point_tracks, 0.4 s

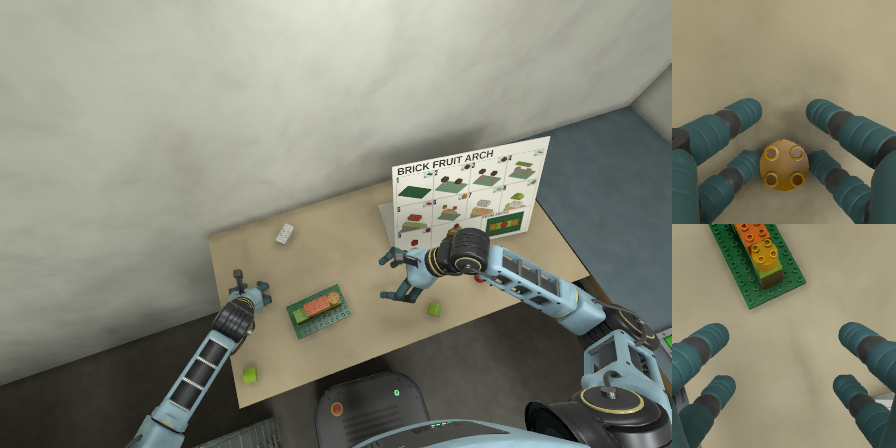R 129 131 778, -55 36 75, 2 -90 44, 63, tips 19 -40 131, 19 40 131, -19 40 131, -19 -40 131. L -233 190 918, -6 -9 99, 99 -16 5, 25, tips 19 20 131, 19 -21 132, -19 -23 131, -19 23 132. Base. Camera 1708, -3 -45 -89
0: (427.8, 264.5, 0.688)
1: (390.2, 295.4, 0.760)
2: (388.3, 261.3, 0.797)
3: (0.019, -0.040, 0.131)
4: (0.019, 0.040, 0.131)
5: (-0.019, 0.040, 0.131)
6: (-0.019, -0.040, 0.131)
10: (242.6, 305.2, 0.798)
11: (259.9, 289.4, 0.919)
12: (243.9, 292.0, 0.917)
13: (0.019, 0.020, 0.131)
14: (0.019, -0.021, 0.132)
15: (-0.019, -0.023, 0.131)
16: (-0.019, 0.023, 0.132)
base: (0.000, 0.000, 0.000)

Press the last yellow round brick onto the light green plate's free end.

0: (427.8, 264.6, 0.688)
1: (390.1, 295.4, 0.760)
2: (388.2, 261.3, 0.797)
4: (0.019, 0.041, 0.131)
5: (-0.019, 0.039, 0.131)
10: (240.9, 304.0, 0.776)
11: (255.2, 288.8, 0.896)
12: (247.9, 289.7, 0.895)
13: (0.019, 0.007, 0.127)
14: (0.019, -0.002, 0.124)
15: (-0.019, -0.002, 0.124)
16: (-0.019, 0.002, 0.123)
